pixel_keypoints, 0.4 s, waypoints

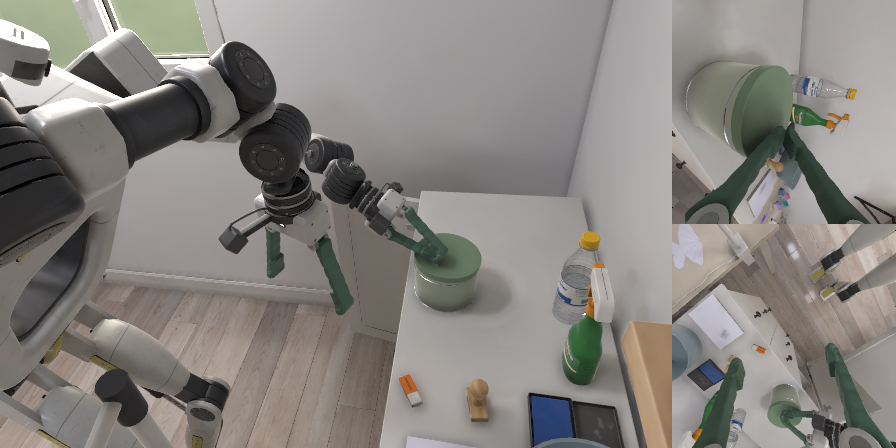R -42 92 740, 12 76 64, -78 -32 53, 124. L 212 61 1001, 79 61 -10, 31 -53 -79, 0. Camera 1644, -11 -76 -64

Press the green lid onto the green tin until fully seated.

R458500500 L558484514606533515601540515
